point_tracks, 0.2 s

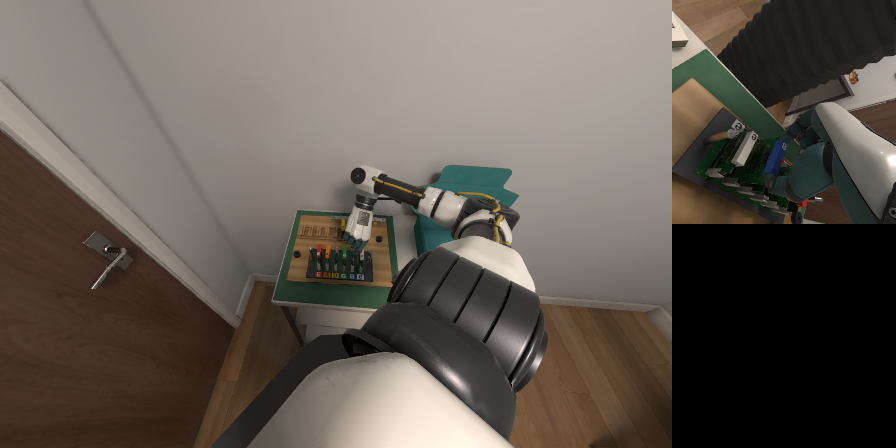R 62 72 749, -26 62 74, -7 75 -65, 28, tips 15 16 125, 15 74 125, 6 45 63, -10 43 56, -22 42 51. Base. Head -47 49. Camera 753, 0 -65 -76
0: (366.8, 222.1, 0.660)
1: (353.7, 238.7, 0.765)
2: (353.5, 250.5, 0.733)
3: (0.015, 0.016, 0.125)
4: (0.015, 0.074, 0.125)
5: (0.006, 0.045, 0.063)
6: (-0.010, 0.043, 0.056)
7: (-0.022, 0.042, 0.051)
base: (0.000, 0.000, 0.000)
head: (-0.827, 0.862)

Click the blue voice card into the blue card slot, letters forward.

0: (367.7, 223.4, 0.661)
1: (353.8, 241.1, 0.761)
2: (353.6, 249.2, 0.740)
3: (0.016, 0.032, 0.122)
4: (0.017, 0.059, 0.122)
5: (0.006, 0.045, 0.062)
6: (-0.010, 0.042, 0.056)
7: (-0.021, 0.042, 0.051)
